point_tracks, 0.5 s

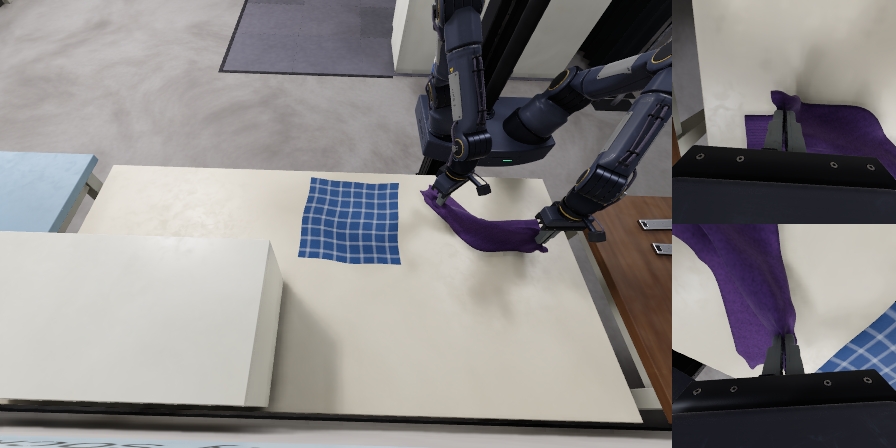R 319 -72 927, -3 52 85, -79 51 -34, 3. L 580 41 866, -3 57 82, -100 0 -3, 3. Base. Camera 824, 2 -52 -85
0: (455.2, 172.8, 0.825)
1: (443.5, 197.2, 0.931)
2: (438.3, 200.9, 0.923)
10: (569.0, 212.0, 0.767)
11: (537.2, 237.7, 0.865)
12: (545.3, 237.7, 0.866)
base: (0.000, 0.000, 0.000)

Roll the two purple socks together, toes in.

0: (447.7, 170.0, 0.889)
1: (437.2, 193.2, 0.995)
2: (433.1, 196.4, 0.988)
10: (553.7, 206.1, 0.832)
11: (525.5, 228.4, 0.934)
12: (531.9, 228.2, 0.935)
